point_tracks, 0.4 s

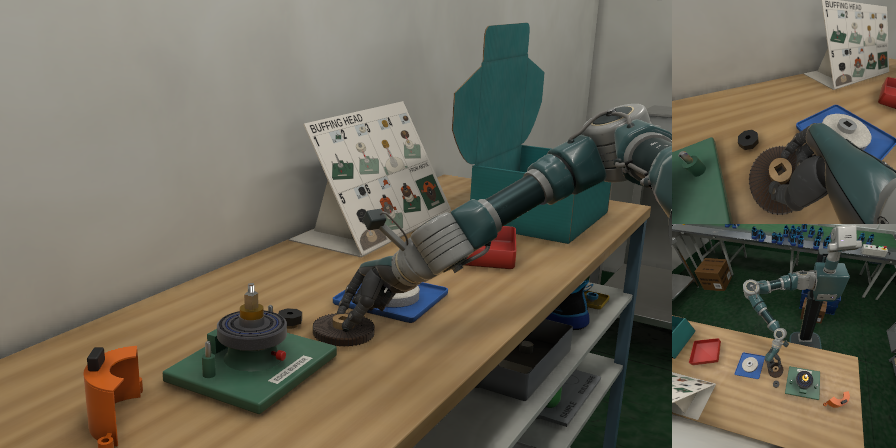R 15 149 1242, -57 81 15, -16 -28 95, 23, tips 15 21 124, 15 73 126, 7 45 63, -10 43 56, -22 42 51. Base. Camera 538, 1 -96 -29
0: (387.4, 255.7, 1.224)
1: (346.8, 320.7, 1.222)
2: (342.3, 310.2, 1.262)
3: (0.015, 0.021, 0.124)
4: (0.015, 0.073, 0.126)
5: (0.007, 0.045, 0.063)
6: (-0.010, 0.043, 0.056)
7: (-0.022, 0.042, 0.051)
base: (0.000, 0.000, 0.000)

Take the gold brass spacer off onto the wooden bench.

0: (387.7, 254.0, 1.224)
1: (347.5, 320.1, 1.217)
2: (342.2, 307.6, 1.266)
3: (0.015, 0.014, 0.124)
4: (0.015, 0.079, 0.126)
5: (0.006, 0.043, 0.071)
6: (-0.010, 0.041, 0.062)
7: (-0.021, 0.040, 0.054)
